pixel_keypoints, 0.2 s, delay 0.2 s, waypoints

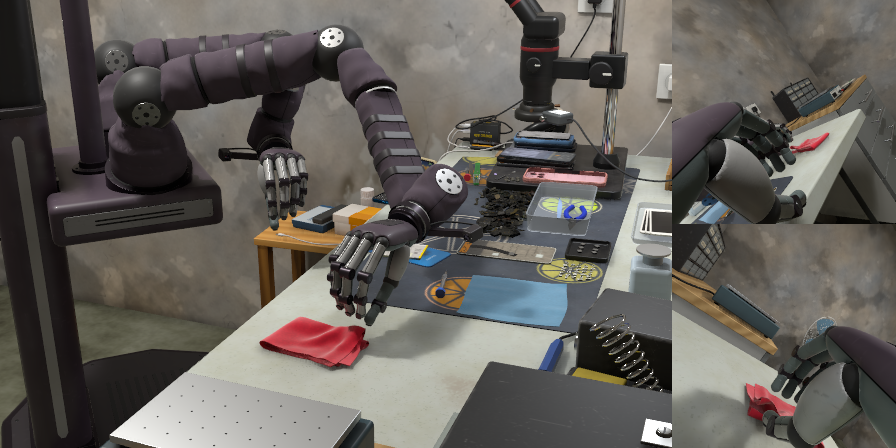R 39 120 1197, -34 92 -21, -49 -37 -79, 22, tips 15 24 140, 21 60 140, 4 61 140, -13 61 136, -28 64 121. L -103 -12 1476, 9 92 -38, -16 39 91, 30, tips 15 -20 140, 21 -65 141, 4 -65 141, -13 -65 136, -27 -68 121. Camera 564, -3 -94 -34

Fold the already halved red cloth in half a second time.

R554527494530652490517640493t500500500i500500500r500500500 L434394500t500499500i500500500m500500500r500500500l500500500
